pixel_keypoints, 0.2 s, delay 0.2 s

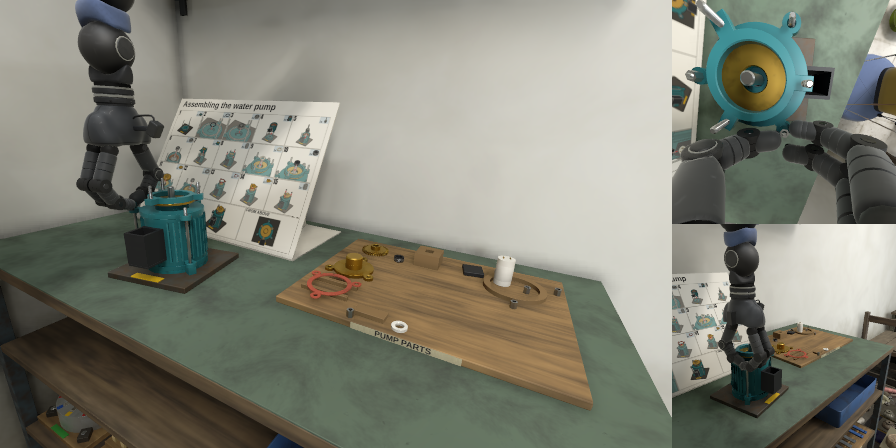R -384 -34 625, -5 95 30, -28 28 -92, 4, tips 0 -15 158, 15 15 161, -15 9 158. Base. Camera 303, 4 -95 -30

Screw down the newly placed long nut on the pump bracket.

R283371491294468494292474488t500501500i500498499m500502502 B500500500
